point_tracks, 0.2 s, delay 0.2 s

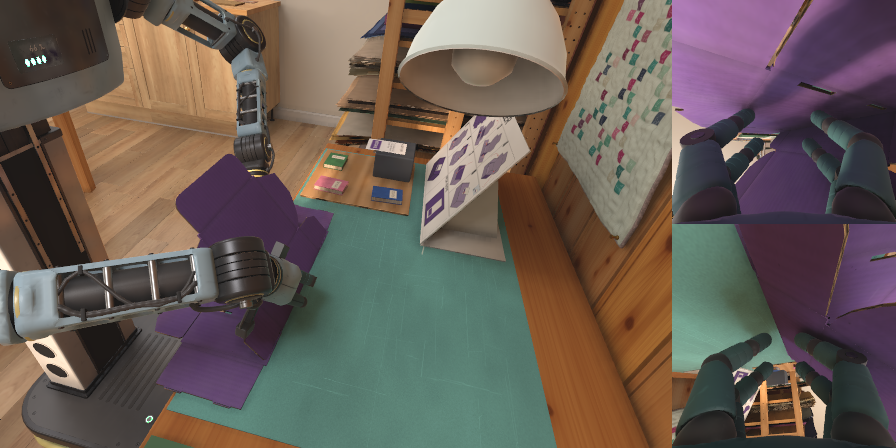R -85 101 658, 13 21 97, -91 -35 20, 23, tips 19 -20 131, 19 19 131, -19 21 131, -19 -20 131. L -156 49 783, 13 96 -23, 97 -8 22, 57, tips 17 36 131, 19 -38 131, -19 -31 131, -19 29 131. Base. Camera 1246, 7 -80 -59
0: (265.1, 275.7, 0.542)
1: (297.1, 285.5, 0.654)
2: (275.4, 276.2, 0.662)
3: (0.019, -0.020, 0.131)
4: (0.019, 0.019, 0.131)
5: (-0.019, 0.021, 0.131)
6: (-0.019, -0.020, 0.131)
10: (255.5, 192.1, 0.811)
11: (278.7, 244.9, 0.792)
12: (240.9, 248.2, 0.775)
13: (0.017, 0.036, 0.131)
14: (0.019, -0.038, 0.131)
15: (-0.019, -0.031, 0.131)
16: (-0.019, 0.029, 0.131)
base: (0.000, 0.000, 0.000)

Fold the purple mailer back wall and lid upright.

0: (267.8, 277.7, 0.541)
1: (302.5, 287.7, 0.652)
2: (274.8, 275.7, 0.662)
4: (0.019, 0.031, 0.134)
10: (256.5, 195.2, 0.815)
11: (279.2, 247.9, 0.796)
12: (242.6, 251.2, 0.779)
13: (0.018, 0.035, 0.131)
14: (0.019, -0.036, 0.131)
15: (-0.019, -0.033, 0.131)
16: (-0.019, 0.033, 0.131)
